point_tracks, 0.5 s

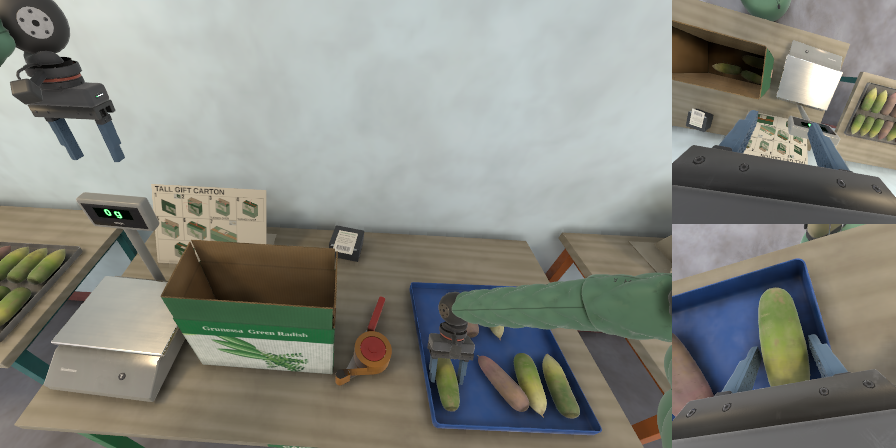R 310 431 851, -6 98 18, -100 -6 3, 66. L -451 -133 570, -3 78 62, -100 -5 2, 70. Base. Camera 915, 2 -74 -68
0: (450.7, 337.5, 0.829)
1: (460.8, 377.7, 0.850)
2: (429.8, 375.2, 0.853)
10: (61.1, 84.1, 0.495)
11: (71.7, 151.1, 0.571)
12: (118.8, 153.4, 0.569)
base: (0.000, 0.000, 0.000)

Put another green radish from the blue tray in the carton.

0: (450.5, 337.6, 0.829)
1: (459.5, 377.6, 0.850)
2: (431.1, 375.4, 0.853)
10: (61.2, 84.2, 0.495)
11: (71.8, 151.1, 0.571)
12: (118.9, 153.4, 0.569)
base: (0.000, 0.000, 0.001)
